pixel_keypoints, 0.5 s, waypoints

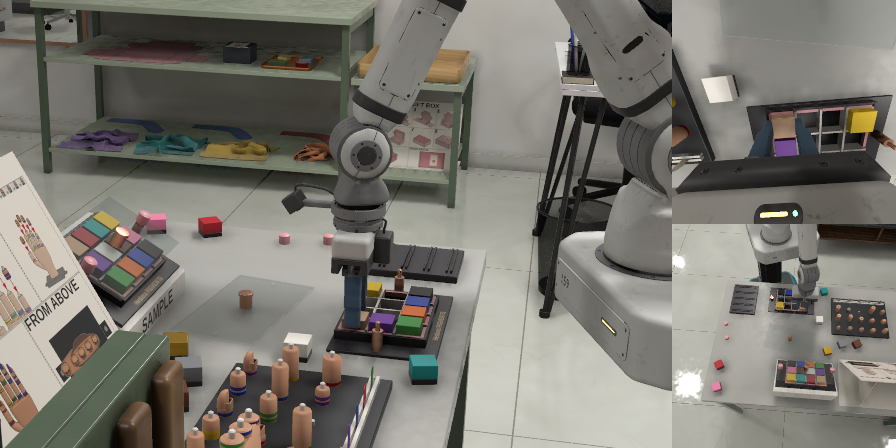R 25 116 1474, -2 95 32, 20 -31 93, 30. Camera 606, 3 -95 -32

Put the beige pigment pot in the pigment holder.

R522503499515645495523616505
